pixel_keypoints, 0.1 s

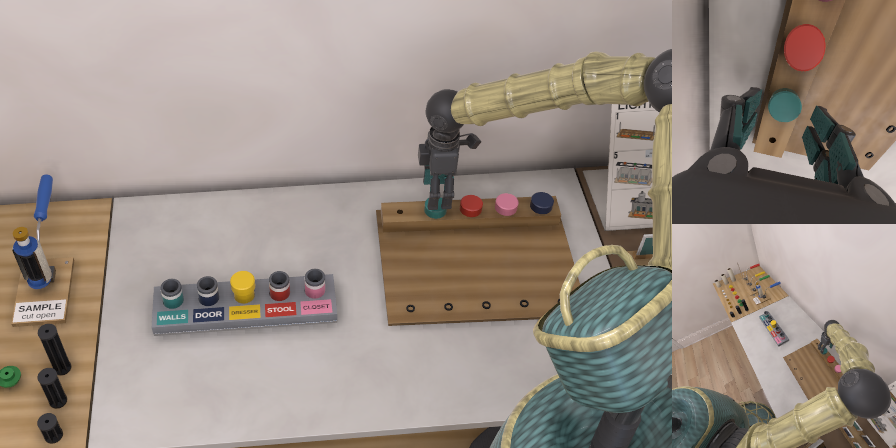R 224 -74 1994, 0 67 75, 6 74 -67, 66. Base. Camera 1551, 0 -66 -75

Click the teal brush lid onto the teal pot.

R605392501 B500500500
